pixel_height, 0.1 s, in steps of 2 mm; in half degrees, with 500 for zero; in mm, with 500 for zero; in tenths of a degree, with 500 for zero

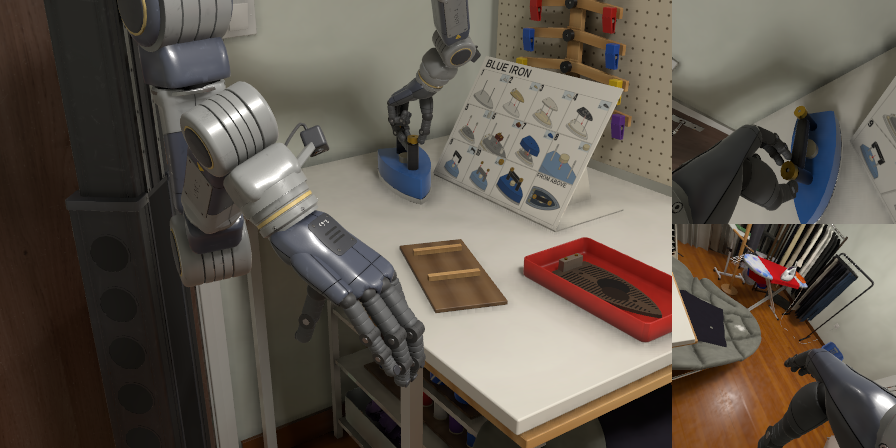R 4 401 617, 0 100 0, 88 0 -48, 96, tips 15 -12 123, 21 106 124, 4 106 125, -13 107 122, -28 104 102. L 144 490 1554, 0 100 0, 71 0 -71, 29, tips 15 -25 124, 24 -69 125, 6 -69 125, -10 -40 66, -21 -39 60. Base. Camera 1441, -2 41 91, 100 4 0

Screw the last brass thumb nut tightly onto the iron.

R356344520 L412135475500502500491t500496500i500504500m500504500r500500500l500500500 B500500500
